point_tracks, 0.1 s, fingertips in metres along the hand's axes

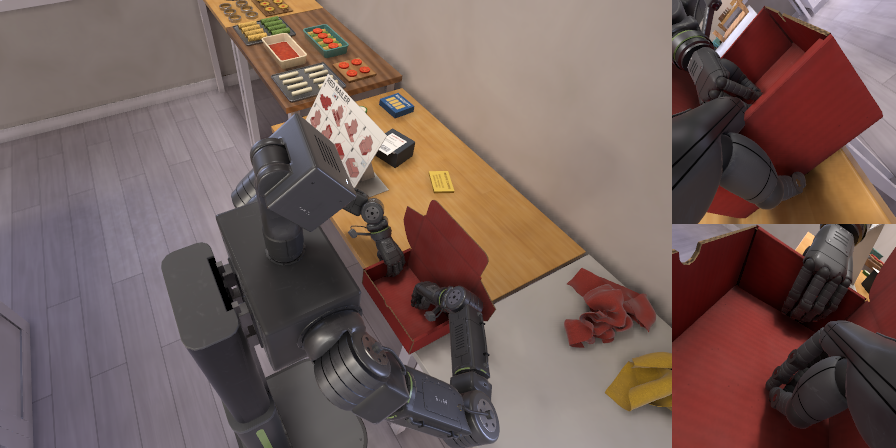R 233 234 1177, -22 62 75, -36 -77 53, 0, tips 12 34 101, 19 41 105, 3 38 103, -10 39 100, -23 44 92. L 159 147 1245, 7 70 71, -49 -59 64, 12, tips 13 -25 103, 18 -49 105, 4 -50 105, -10 -50 103, -24 -52 92. Base. Camera 1884, 1 -64 -77
0: (431.1, 282.0, 1.087)
1: (416.2, 306.0, 1.172)
2: (413.1, 300.0, 1.182)
3 thumb: (0.012, 0.034, 0.101)
4 index: (0.019, 0.041, 0.105)
5 middle: (0.003, 0.038, 0.103)
6 ring: (-0.010, 0.039, 0.100)
7 little: (-0.023, 0.044, 0.092)
10: (386.9, 244.6, 1.160)
11: (383.2, 267.0, 1.255)
12: (389.2, 273.9, 1.234)
13 thumb: (0.013, -0.025, 0.103)
14 index: (0.018, -0.049, 0.105)
15 middle: (0.004, -0.050, 0.105)
16 ring: (-0.010, -0.050, 0.103)
17 little: (-0.024, -0.052, 0.092)
base: (0.000, 0.000, 0.000)

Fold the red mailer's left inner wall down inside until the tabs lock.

0: (429.5, 284.4, 1.093)
1: (415.5, 308.0, 1.178)
2: (412.3, 302.0, 1.189)
3 thumb: (0.012, 0.034, 0.100)
4 index: (0.018, 0.039, 0.104)
5 middle: (0.002, 0.041, 0.106)
6 ring: (-0.011, 0.043, 0.102)
10: (387.2, 242.8, 1.159)
11: (382.0, 265.1, 1.255)
12: (389.2, 273.2, 1.231)
13 thumb: (0.013, -0.022, 0.103)
14 index: (0.018, -0.057, 0.105)
15 middle: (0.004, -0.058, 0.105)
16 ring: (-0.010, -0.058, 0.103)
17 little: (-0.023, -0.059, 0.092)
